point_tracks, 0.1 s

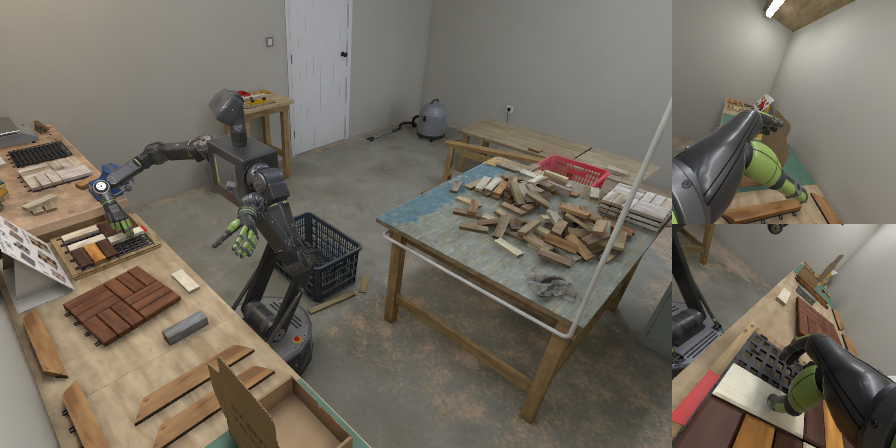R -938 40 1897, 10 90 42, 68 25 -69, 55, tips 15 11 124, 24 82 125, 6 82 126, -10 40 66, -21 39 60. L -318 66 1219, -54 70 -47, -70 -5 71, 96, tips 15 12 123, 21 -106 124, 4 -106 125, -13 -107 122, -28 -104 102. Base. Camera 1126, 1 -84 -54
0: (117.4, 207.5, 1.846)
1: (123.3, 229.8, 1.923)
2: (128.8, 234.2, 1.871)
3: (0.015, 0.011, 0.124)
4: (0.024, 0.082, 0.125)
5: (0.006, 0.082, 0.126)
6: (-0.010, 0.040, 0.066)
7: (-0.021, 0.039, 0.060)
10: (251.0, 217.0, 1.276)
11: (214.8, 244.0, 1.260)
12: (235.5, 247.8, 1.178)
13: (0.015, 0.012, 0.123)
14: (0.021, -0.106, 0.124)
15: (0.004, -0.106, 0.125)
16: (-0.013, -0.107, 0.122)
17: (-0.028, -0.104, 0.102)
base: (0.000, 0.000, 0.000)

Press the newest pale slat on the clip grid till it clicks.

0: (118.6, 209.7, 1.853)
1: (124.4, 231.8, 1.930)
2: (130.0, 236.3, 1.877)
6: (-0.010, 0.040, 0.065)
10: (251.4, 217.0, 1.276)
11: (215.1, 244.0, 1.261)
12: (236.0, 247.8, 1.178)
